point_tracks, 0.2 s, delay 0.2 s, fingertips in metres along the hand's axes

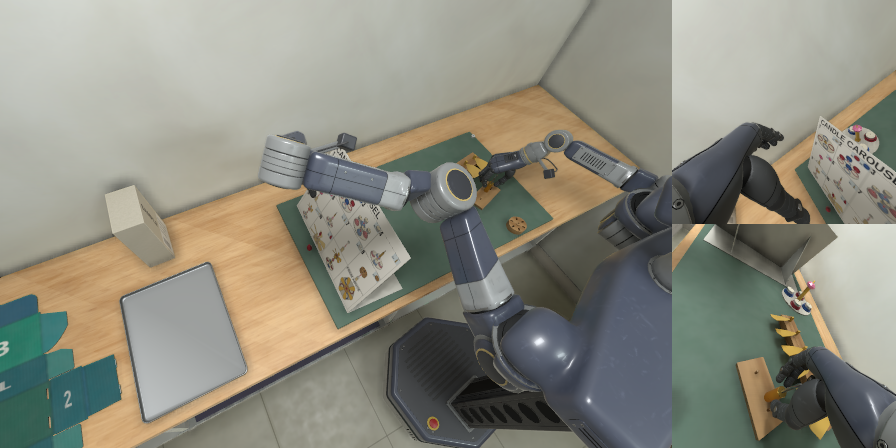R 547 -144 1174, -4 51 86, -99 -11 2, 25, tips 15 27 124, 24 67 126, 6 67 125, -10 40 66, -22 39 60. L -65 -119 723, 13 37 92, 27 88 -39, 96, tips 15 12 123, 21 -106 124, 4 -106 125, -13 -107 122, -28 -104 102. Base. Camera 981, 4 -51 -86
0: (506.7, 159.1, 1.071)
1: (496.5, 182.7, 1.173)
2: (483.8, 181.4, 1.174)
3 thumb: (0.015, 0.027, 0.124)
4 index: (0.024, 0.067, 0.126)
5 middle: (0.006, 0.067, 0.125)
6 ring: (-0.010, 0.040, 0.066)
7 little: (-0.022, 0.039, 0.060)
10: (291.0, 134.6, 0.613)
11: (311.5, 190.9, 0.700)
12: (298.8, 147.4, 0.746)
13 thumb: (0.015, 0.012, 0.123)
14 index: (0.021, -0.106, 0.124)
15 middle: (0.004, -0.106, 0.125)
16 ring: (-0.013, -0.107, 0.122)
17 little: (-0.028, -0.104, 0.102)
base: (0.000, 0.000, 0.000)

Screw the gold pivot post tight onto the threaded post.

0: (506.5, 159.4, 1.072)
1: (494.5, 182.8, 1.175)
2: (485.6, 181.8, 1.175)
3 thumb: (0.015, 0.033, 0.124)
4 index: (0.024, 0.057, 0.126)
5 middle: (0.006, 0.059, 0.125)
7 little: (-0.021, 0.039, 0.059)
10: (291.0, 134.6, 0.613)
11: (311.6, 190.9, 0.700)
12: (298.9, 147.4, 0.746)
